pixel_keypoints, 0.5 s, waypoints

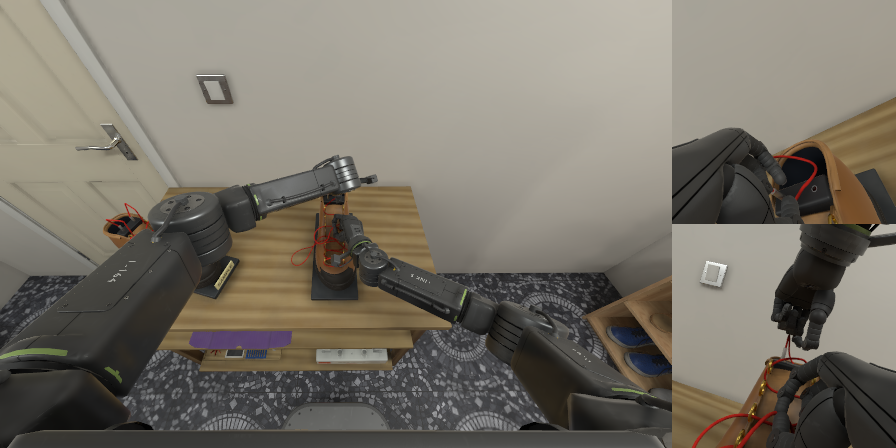R -4 9 731, -50 4 86, 8 -99 9, 0, tips 15 33 90, 18 42 92, 6 38 54, -8 35 48, -18 35 44. L -4 -83 725, 3 55 83, 35 77 -53, 6, tips 15 -26 90, 15 -53 92, 5 -37 62, -8 -34 55, -18 -33 50. Base. Head 0 50. Camera 719, 0 -64 -77

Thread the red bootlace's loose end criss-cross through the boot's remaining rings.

R521501500497508500498498500t500504498i499495497m500500500r500500500l500500500 L495419525498465525496459518t500499500i500500500m500500500r500500500l500500500 B500500500 E500500
